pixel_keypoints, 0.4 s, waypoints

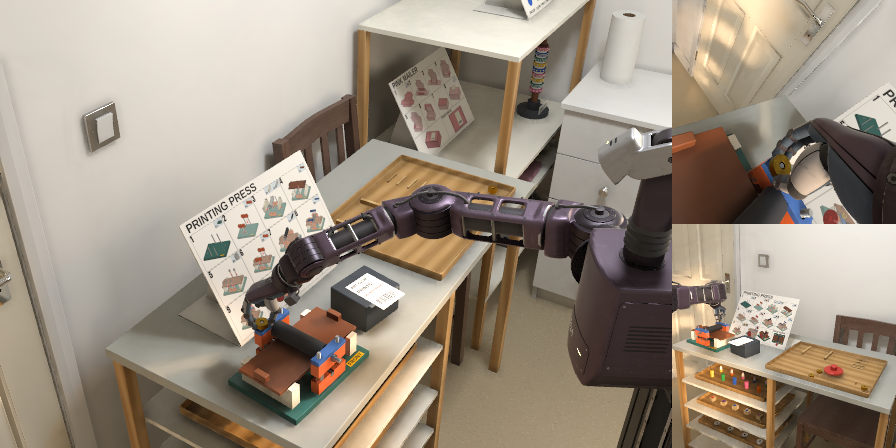R -152 204 1578, -1 84 54, -96 -15 22, 16, tips 6 25 103, 23 52 105, 7 57 105, -8 34 48, -18 34 43. Base. Camera 1153, 0 -84 -55

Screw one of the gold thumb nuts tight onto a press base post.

R423575501430647500422642501t515534483i495485494m498480491r499501499l500501499
